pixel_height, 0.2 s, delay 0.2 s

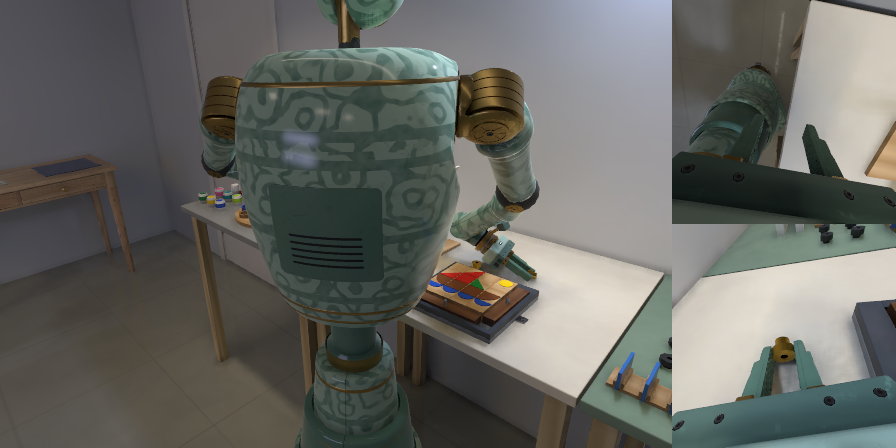R 503 613 1075, 72 49 -49, -56 -1 -83, 25. L -38 542 1092, 0 100 1, 77 -1 64, 49. Base. Camera 628, -2 38 92, 100 4 0

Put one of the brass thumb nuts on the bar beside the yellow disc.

R529262047505500508490 L329254086500500500501
